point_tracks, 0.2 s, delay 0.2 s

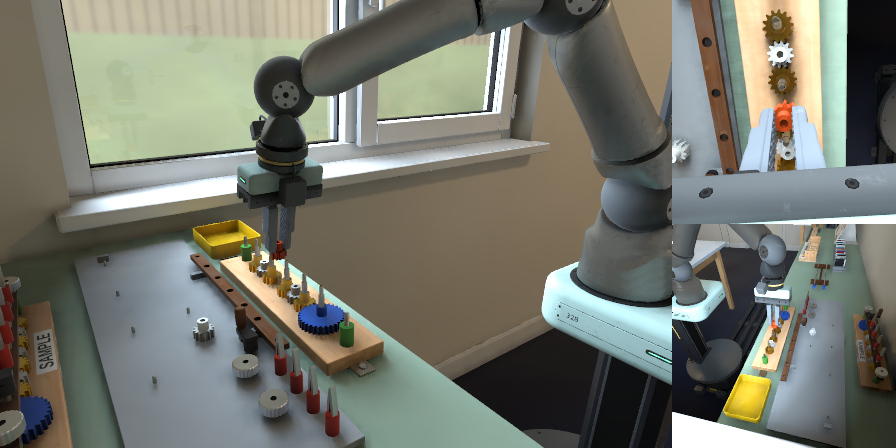R -86 26 682, -10 88 46, 83 -19 53, 13. Camera 1143, 0 -94 -33
0: (280.4, 164.4, 0.627)
1: (267.0, 242.7, 0.674)
2: (286.7, 238.2, 0.691)

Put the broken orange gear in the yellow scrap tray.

0: (264.0, 136.1, 0.675)
1: (255.4, 210.8, 0.723)
2: (266.2, 208.2, 0.735)
